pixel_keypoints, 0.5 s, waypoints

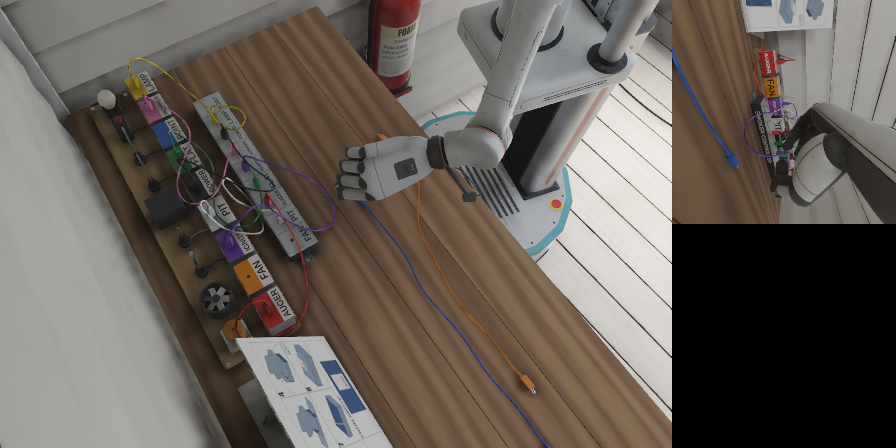R 29 -101 1205, -59 -12 80, -74 47 -48, 8, tips 24 46 154, 25 89 157, 8 62 105, -14 57 94, -30 55 84. Base. Camera 1119, 0 -46 -89

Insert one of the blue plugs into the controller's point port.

R557467532530448533519459534t500499500i500499499m500500500r500500500l500500500 B500500500
